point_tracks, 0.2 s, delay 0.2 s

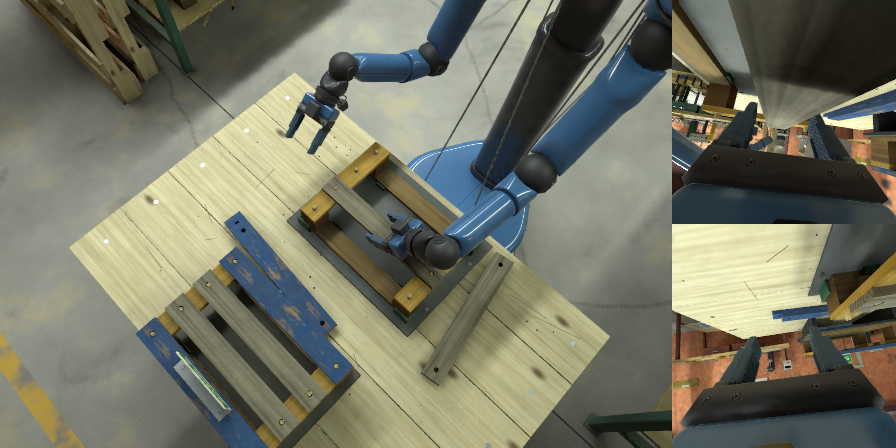R -94 -222 1374, -50 80 33, 77 59 -25, 69. L 118 11 1315, -53 -24 81, -71 65 -28, 72. Base. Camera 1328, 0 -39 -92
0: (322.3, 101.7, 1.334)
1: (288.0, 131.8, 1.385)
2: (312.8, 149.9, 1.362)
10: (411.3, 239.5, 1.218)
11: (368.5, 239.0, 1.302)
12: (392.9, 215.7, 1.328)
base: (0.000, 0.000, 0.000)

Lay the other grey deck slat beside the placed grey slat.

0: (322.4, 101.7, 1.334)
1: (288.1, 131.8, 1.385)
2: (312.9, 149.8, 1.362)
10: (425.5, 236.6, 1.184)
11: (379.4, 241.8, 1.263)
12: (400.0, 214.5, 1.292)
